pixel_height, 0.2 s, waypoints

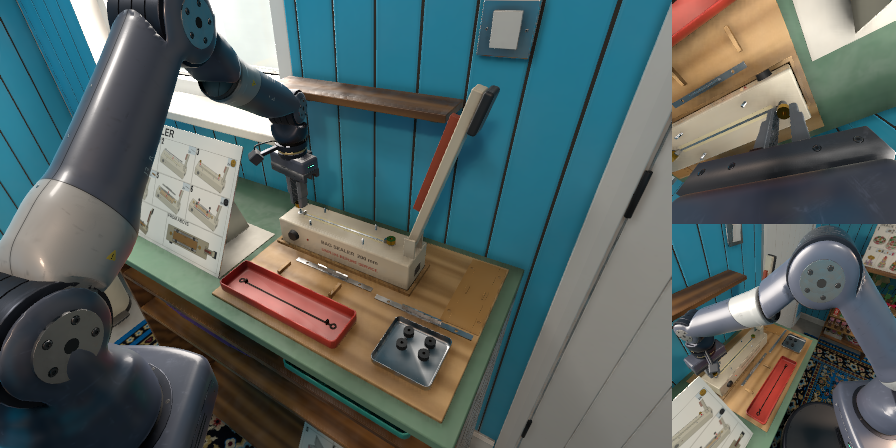R -116 484 769, 0 100 0, -73 0 68, 18. Base. Camera 600, -3 59 81, 100 6 0

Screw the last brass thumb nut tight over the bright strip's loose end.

R298200114500500499498 B500500500
